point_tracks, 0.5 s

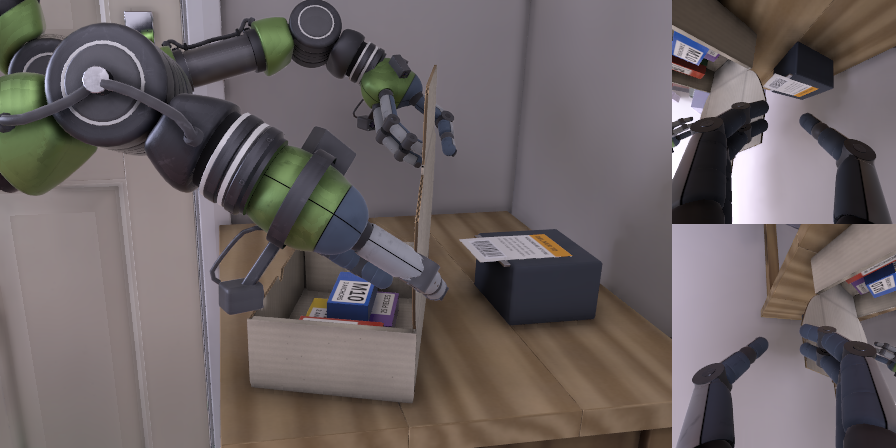R 52 36 517, 64 44 63, -57 -27 78, 34, tips 0 -26 146, 12 25 147, -12 25 147. L 126 -99 909, 45 79 -41, 82 -19 54, 34, tips 0 26 146, 12 -25 146, -12 -25 146. Base. Camera 377, 0 -95 -33
0: (295.4, 197.0, 0.442)
1: (428.9, 283.7, 0.496)
2: (381.5, 260.2, 0.538)
3: (0.000, -0.026, 0.146)
4: (0.012, 0.025, 0.147)
5: (-0.012, 0.025, 0.147)
10: (387.2, 82.5, 0.958)
11: (446.1, 144.8, 0.923)
12: (415.6, 150.0, 0.894)
13: (0.000, 0.026, 0.146)
14: (0.012, -0.025, 0.146)
15: (-0.012, -0.025, 0.146)
base: (0.000, 0.000, 0.000)

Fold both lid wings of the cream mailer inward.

0: (310.8, 179.5, 0.483)
1: (427.0, 258.8, 0.542)
2: (392.9, 243.2, 0.575)
3: (0.000, -0.019, 0.146)
4: (0.012, 0.019, 0.147)
5: (-0.012, 0.020, 0.147)
10: (383.0, 86.9, 0.917)
11: (441.2, 152.9, 0.880)
12: (415.8, 157.4, 0.857)
13: (0.000, 0.020, 0.145)
14: (0.012, -0.020, 0.146)
15: (-0.012, -0.020, 0.146)
